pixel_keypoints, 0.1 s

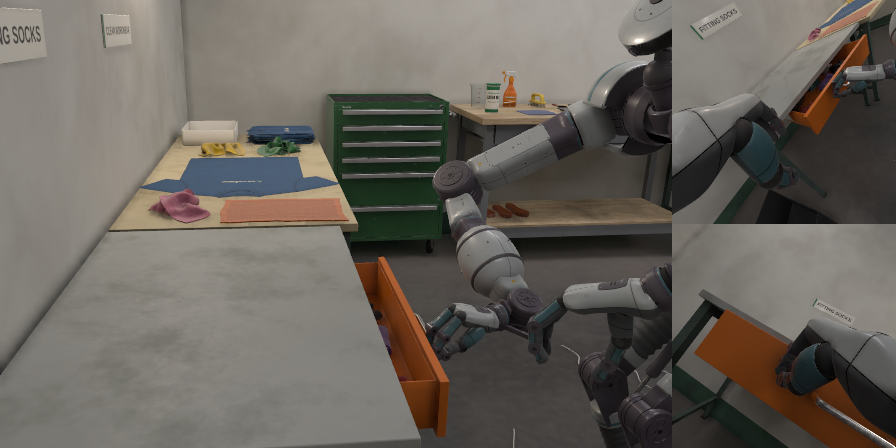R 212 280 1362, -72 68 -12, -56 -68 -48, 0, tips 21 49 153, 30 64 154, 6 60 151. L 366 209 979, -19 90 39, 87 34 -37, 64, tips 21 -16 153, 30 -100 155, 6 -100 155. Base. Camera 1394, 1 -95 -30

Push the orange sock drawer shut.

R624636499588698499583689500t501504499i499498499m499505502 L759600500762717499705682501t500500500i500500500 B500500500
